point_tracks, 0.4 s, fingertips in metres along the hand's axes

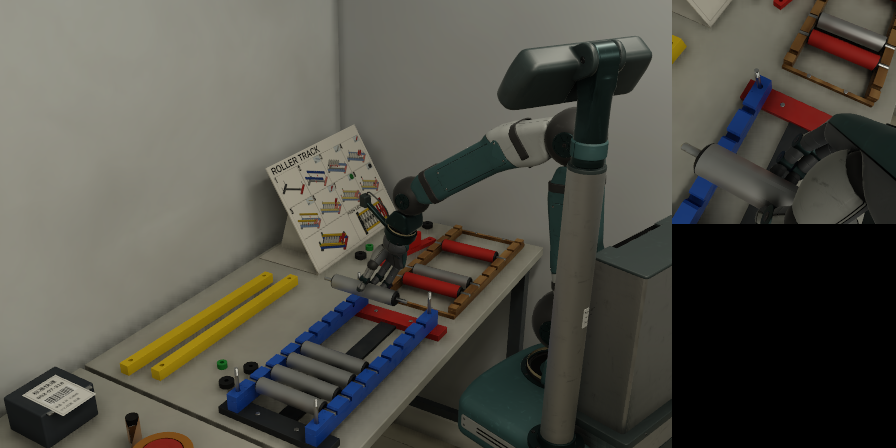R 64 133 1653, -61 79 6, 46 28 84, 25, tips 15 27 124, 24 67 125, 6 67 125. Base. Camera 955, -2 -91 -41
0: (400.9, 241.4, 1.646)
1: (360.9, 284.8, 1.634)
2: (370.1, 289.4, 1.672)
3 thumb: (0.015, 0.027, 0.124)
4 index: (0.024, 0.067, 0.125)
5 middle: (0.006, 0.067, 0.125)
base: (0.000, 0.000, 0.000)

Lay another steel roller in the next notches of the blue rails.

0: (384.6, 272.5, 1.626)
1: (346.1, 317.7, 1.615)
2: (352.3, 320.8, 1.641)
3 thumb: (0.018, 0.056, 0.113)
4 index: (0.022, 0.051, 0.120)
5 middle: (0.005, 0.053, 0.119)
